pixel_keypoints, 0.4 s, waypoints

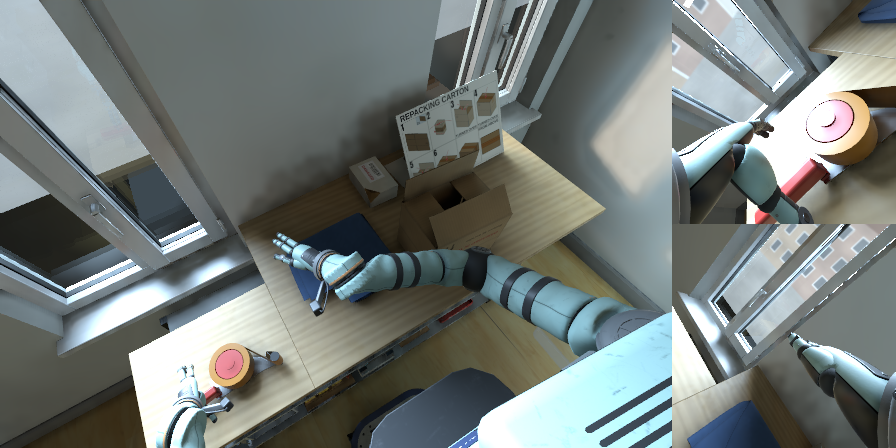R -80 97 796, -15 35 92, -70 -69 15, 24, tips 47 87 62, 23 120 82, 4 127 89. L -324 415 836, 7 55 83, 61 63 -48, 81, tips 13 31 89, 18 -110 90, 4 -111 91. Base. Camera 983, -7 -55 -83

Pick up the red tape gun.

R470539500473571499458548501t500500500i500500500m500504495 L347738499376775502360726497t499500500i501500500m499500500 B499531501
